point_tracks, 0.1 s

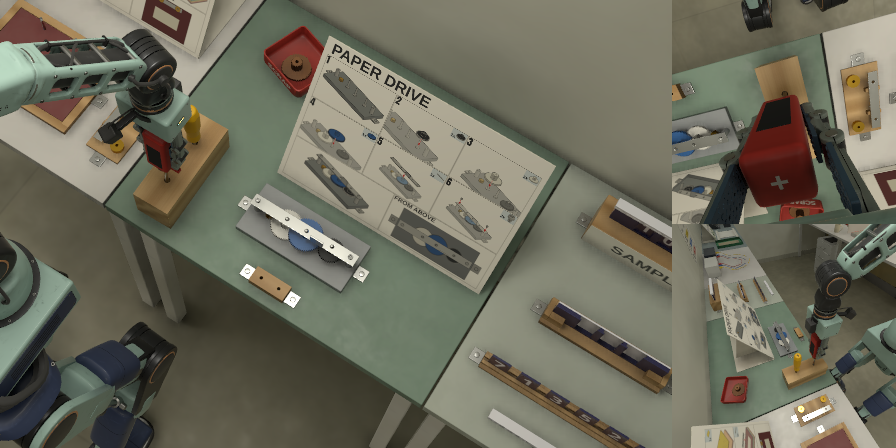R -279 -120 1710, -6 37 93, -85 -50 15, 42. Base. Camera 1746, 6 -37 -93
0: (155.1, 114.4, 1.598)
1: (178.2, 158.2, 1.705)
2: (146.8, 139.5, 1.714)
base: (0.000, 0.000, 0.000)

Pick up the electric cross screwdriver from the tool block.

0: (155.4, 102.4, 1.564)
1: (176.1, 146.5, 1.671)
2: (149.2, 130.3, 1.679)
